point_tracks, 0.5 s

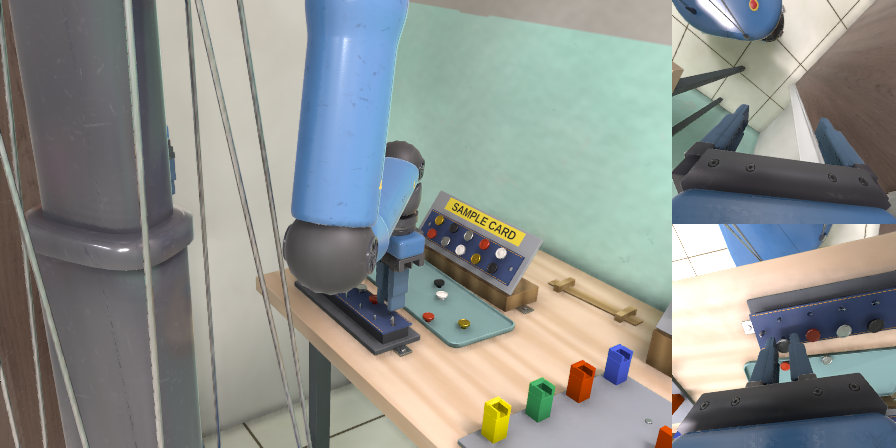R 88 119 1112, -1 92 40, -53 -35 77, 19. L -369 -76 1351, -1 92 40, -90 -19 40, 94. Base. Camera 617, 2 -92 -40
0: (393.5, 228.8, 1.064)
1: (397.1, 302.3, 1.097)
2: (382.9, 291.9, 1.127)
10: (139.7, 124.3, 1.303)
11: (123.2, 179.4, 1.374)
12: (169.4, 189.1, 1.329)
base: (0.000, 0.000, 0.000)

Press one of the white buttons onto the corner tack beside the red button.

0: (393.1, 231.6, 1.065)
1: (393.2, 302.4, 1.106)
2: (385.9, 297.0, 1.121)
10: (139.9, 124.4, 1.304)
11: (123.4, 179.5, 1.375)
12: (169.6, 189.2, 1.329)
